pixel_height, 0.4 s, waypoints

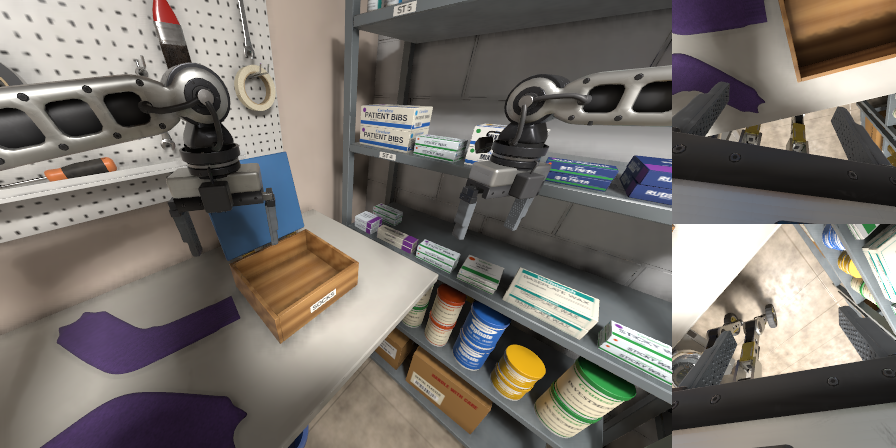R 283 222 359, 0 100 0, 97 0 26, 110. L -165 215 302, 0 100 0, 97 0 26, 110. Base. Head -15 31. Camera 473, 0 51 86, 100 0 0

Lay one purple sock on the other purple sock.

R486226252500500500500 L235241259 B506500637
